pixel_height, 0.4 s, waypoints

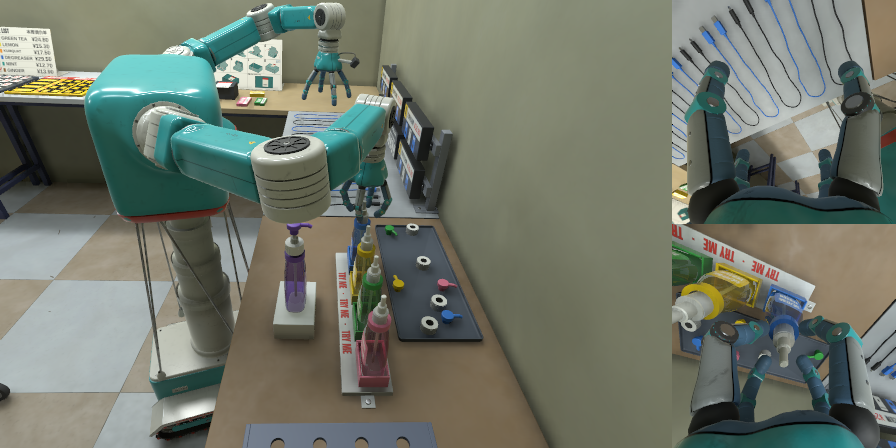R 82 426 671, 0 100 0, 36 0 93, 45, tips 0 -29 123, 29 0 123, 0 29 123, -30 0 123. L -14 309 1146, 0 100 0, 31 0 -95, 126, tips 0 73 123, 73 0 123, 0 -73 123, -73 0 123. Base. Camera 602, 3 57 82, 100 -5 0

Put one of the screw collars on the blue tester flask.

R363203191500500500501t500500500i501500500m500501500r499500500 L326094293 B500500500
